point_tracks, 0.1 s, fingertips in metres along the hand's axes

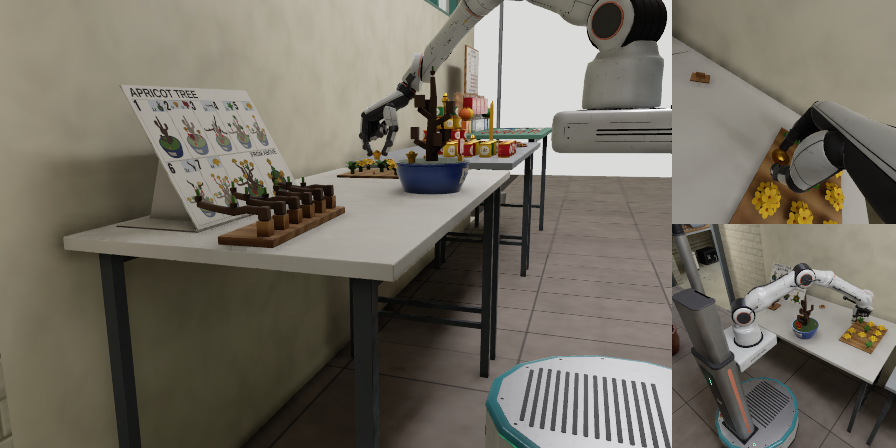R 131 -234 1815, -3 100 3, -95 -4 32, 12, tips 22 42 176, 22 90 178, 10 62 93, -14 58 83, -30 58 75. Base. Camera 945, -2 -98 -19
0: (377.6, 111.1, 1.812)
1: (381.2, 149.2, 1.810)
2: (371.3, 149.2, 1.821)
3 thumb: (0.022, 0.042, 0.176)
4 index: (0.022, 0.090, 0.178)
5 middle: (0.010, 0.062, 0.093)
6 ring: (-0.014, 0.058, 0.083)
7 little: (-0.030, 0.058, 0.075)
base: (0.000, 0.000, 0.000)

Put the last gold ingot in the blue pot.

0: (384.2, 105.4, 1.764)
1: (386.2, 144.4, 1.763)
2: (379.9, 144.5, 1.770)
3 thumb: (0.022, 0.052, 0.174)
4 index: (0.023, 0.081, 0.176)
5 middle: (0.010, 0.062, 0.090)
6 ring: (-0.015, 0.058, 0.081)
7 little: (-0.030, 0.059, 0.073)
